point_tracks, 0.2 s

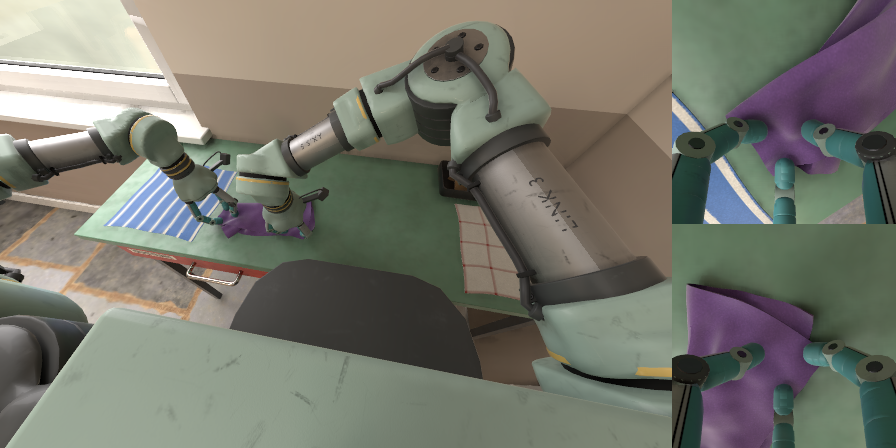R -107 5 581, 4 34 94, -17 93 -33, 38, tips 0 -27 147, 24 13 146, -23 13 146. L -297 -30 604, 23 57 79, 96 1 -29, 33, tips 0 25 147, 21 -12 146, -21 -11 146. Base. Head 10 56. Camera 1244, 0 -56 -83
0: (281.7, 205.7, 0.468)
1: (296.3, 214.8, 0.590)
2: (291.2, 235.5, 0.571)
3: (0.000, -0.027, 0.147)
4: (0.024, 0.013, 0.146)
5: (-0.023, 0.013, 0.146)
10: (192.1, 179.7, 0.510)
11: (232.9, 211.9, 0.597)
12: (216.8, 212.0, 0.612)
13: (0.000, 0.025, 0.147)
14: (0.021, -0.012, 0.146)
15: (-0.021, -0.011, 0.146)
base: (0.000, 0.000, 0.000)
head: (0.173, 0.976)

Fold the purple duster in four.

0: (281.7, 206.6, 0.468)
1: (296.1, 217.0, 0.589)
2: (291.7, 234.7, 0.573)
3: (0.000, -0.022, 0.147)
4: (0.020, 0.012, 0.146)
5: (-0.019, 0.011, 0.146)
10: (191.3, 180.4, 0.512)
11: (230.9, 212.5, 0.600)
12: (217.2, 212.6, 0.613)
13: (0.000, 0.019, 0.147)
14: (0.019, -0.011, 0.147)
15: (-0.018, -0.011, 0.147)
